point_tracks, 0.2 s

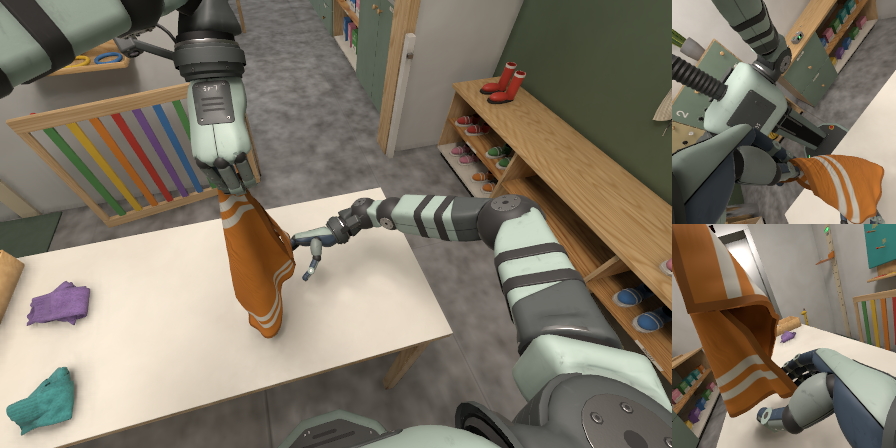R -89 99 637, -36 89 -27, -92 -31 22, 45, tips 12 11 104, 18 68 105, 4 68 105, -10 69 102. L -127 -49 365, -2 52 85, -18 -84 51, 0, tips 12 -35 105, 18 -43 106, 2 -42 106, -11 -38 102. Base. Head -15 52. Camera 693, 0 -61 -79
0: (314.4, 219.4, 0.669)
1: (306.7, 275.2, 0.630)
2: (279.3, 264.7, 0.645)
3: (0.012, 0.011, 0.104)
4: (0.018, 0.068, 0.105)
5: (0.004, 0.068, 0.105)
6: (-0.010, 0.069, 0.102)
10: (192.2, 94.4, 0.263)
11: (229.8, 175.9, 0.370)
12: (229.7, 188.7, 0.360)
13: (0.012, -0.035, 0.105)
14: (0.018, -0.043, 0.106)
15: (0.002, -0.042, 0.106)
16: (-0.011, -0.038, 0.102)
base: (0.000, 0.000, 0.000)
head: (-0.261, 0.907)

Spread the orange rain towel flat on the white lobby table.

0: (314.3, 219.4, 0.669)
1: (306.8, 275.3, 0.630)
2: (279.1, 264.7, 0.645)
3: (0.013, 0.010, 0.104)
10: (192.2, 94.3, 0.262)
11: (229.8, 175.9, 0.370)
12: (229.8, 188.6, 0.360)
13: (0.017, -0.067, 0.088)
14: (0.015, -0.023, 0.096)
15: (0.004, -0.032, 0.101)
